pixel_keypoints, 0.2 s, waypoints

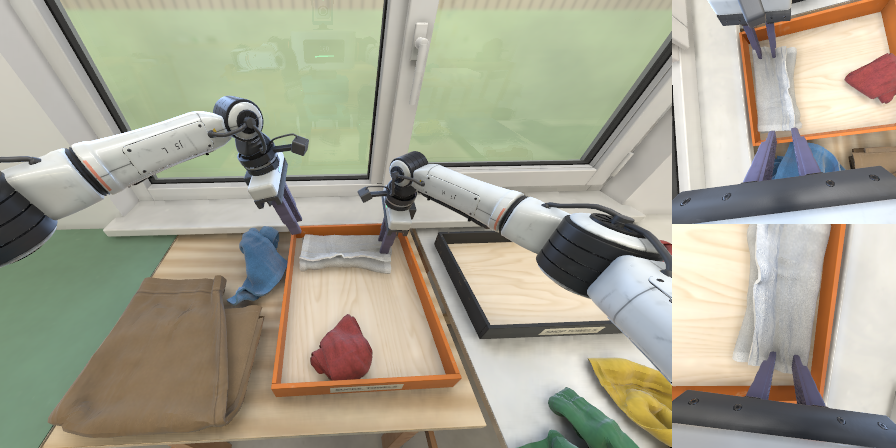R 137 57 691, -5 66 75, 2 -75 66, 30. L -97 -2 577, 23 65 72, 5 73 -68, 28. Base. Head 0 41. Camera 530, 0 -75 -66

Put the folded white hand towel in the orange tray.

R559485505550538506547517505 L438440501 B500500500
